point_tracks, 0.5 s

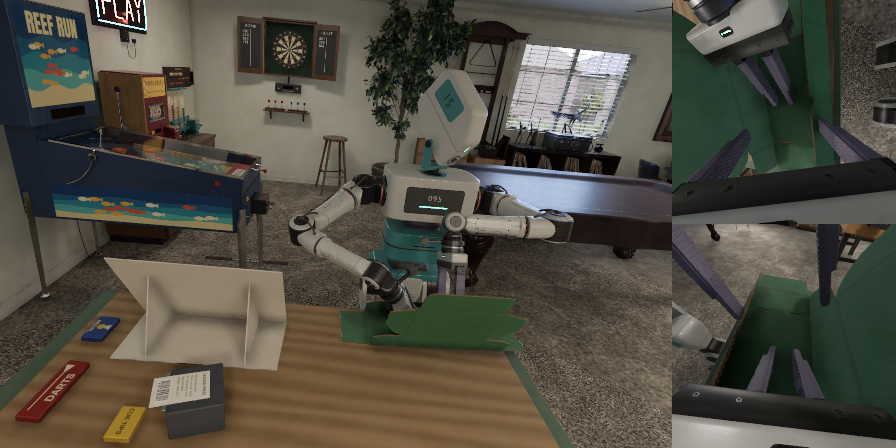R 285 322 1123, 66 68 30, 3 38 -93, 30. L 342 251 1124, -6 100 -2, -6 1 100, 126. Base. Camera 1548, 9 -92 -38
0: (405.0, 304.7, 1.087)
1: (427.0, 324.0, 1.146)
2: (431.3, 334.6, 1.100)
10: (450.0, 266.3, 1.126)
11: (439.5, 301.1, 1.197)
12: (457.1, 311.3, 1.051)
base: (0.000, 0.000, 0.000)

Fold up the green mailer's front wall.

0: (404.3, 307.8, 1.092)
1: (425.3, 327.1, 1.153)
2: (429.6, 337.9, 1.107)
10: (451.2, 274.7, 1.112)
11: (440.5, 309.7, 1.182)
12: (458.5, 320.7, 1.036)
